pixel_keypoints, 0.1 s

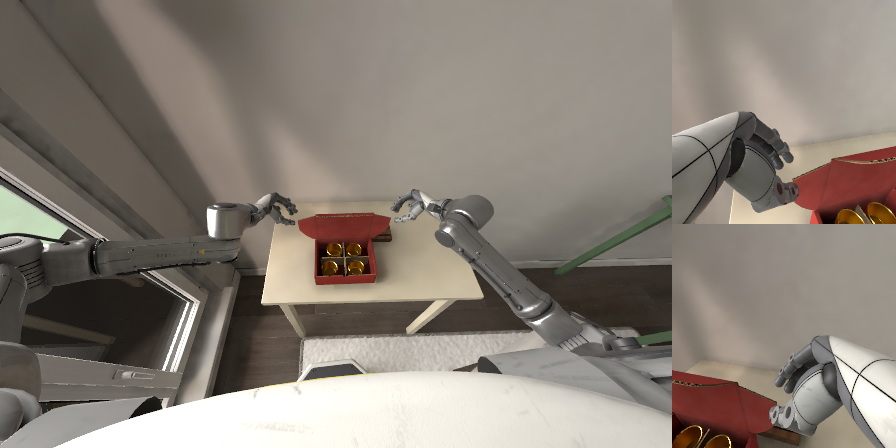R 203 -34 741, -57 42 70, 4 -84 54, 26, tips 15 30 134, 25 71 136, 7 72 135, -11 43 71. L -145 -25 735, 57 40 72, 10 84 -54, 26, tips 15 -29 134, 26 -71 136, 7 -72 135, -11 -43 71. Base. Head -6 53. Camera 799, 0 -60 -80

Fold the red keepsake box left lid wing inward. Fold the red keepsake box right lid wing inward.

R588456514559493511557477511t500500500i500499500m500499500r500500500 L429463512457500507457479514t500500499i500500500r500500500 B500500500
